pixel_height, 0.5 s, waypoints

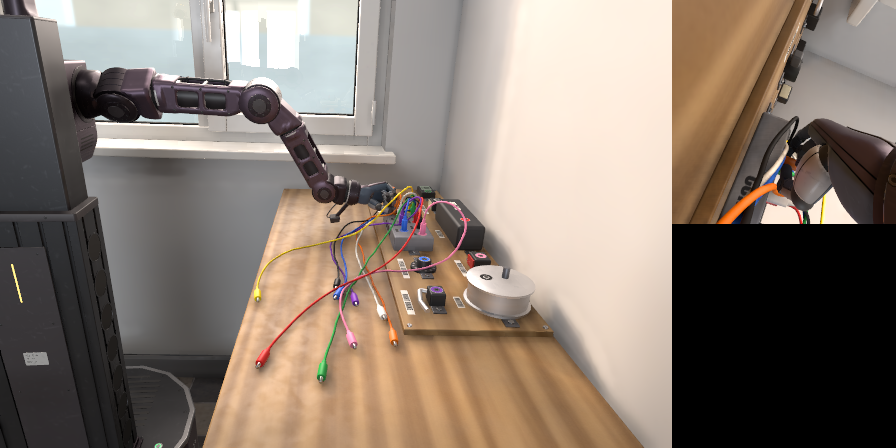R 175 366 1054, 77 33 -54, 61 -18 77, 0, tips 10 33 88, 15 51 92, 6 38 53, -8 36 47, -18 35 42. Base. Camera 420, 1 36 93, 100 -3 0

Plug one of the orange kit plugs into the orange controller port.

R399211055496500503500t507516489i505477485m500500502r500500501l500500501 B500500500
